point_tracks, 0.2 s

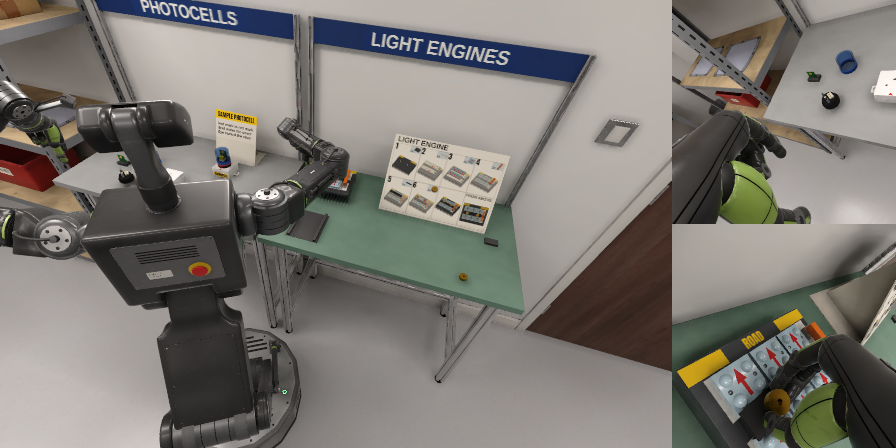R -90 -236 1355, -6 70 71, 99 -7 15, 19, tips 17 29 124, 24 64 125, 7 64 125, -10 42 56, -22 41 51. L -778 -204 912, -5 71 70, 53 61 -59, 36, tips 15 -12 124, 15 -82 125, 6 -43 74, -10 -40 66, -22 -39 59. Base. Camera 870, 5 -71 -70
0: (314.2, 142.6, 1.270)
1: (309.2, 167.7, 1.352)
2: (318.4, 167.4, 1.358)
3: (0.017, 0.029, 0.124)
4: (0.024, 0.064, 0.125)
5: (0.007, 0.064, 0.125)
6: (-0.010, 0.042, 0.056)
7: (-0.022, 0.041, 0.051)
10: (37.5, 111.6, 0.828)
11: (63.1, 156.6, 0.896)
12: (62.6, 147.2, 0.929)
13: (0.015, -0.012, 0.124)
14: (0.015, -0.082, 0.125)
15: (0.006, -0.043, 0.074)
16: (-0.010, -0.040, 0.066)
17: (-0.022, -0.039, 0.059)
base: (0.000, 0.000, 0.000)

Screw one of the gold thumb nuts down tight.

0: (314.1, 143.0, 1.270)
1: (311.3, 167.4, 1.357)
2: (316.8, 168.6, 1.352)
3: (0.016, 0.040, 0.121)
4: (0.023, 0.057, 0.124)
5: (0.006, 0.060, 0.123)
6: (-0.010, 0.043, 0.056)
7: (-0.021, 0.041, 0.051)
10: (37.5, 111.8, 0.828)
11: (63.1, 156.7, 0.895)
12: (62.6, 147.3, 0.928)
14: (0.015, -0.081, 0.125)
15: (0.006, -0.044, 0.074)
17: (-0.021, -0.039, 0.060)
base: (0.000, 0.000, 0.001)
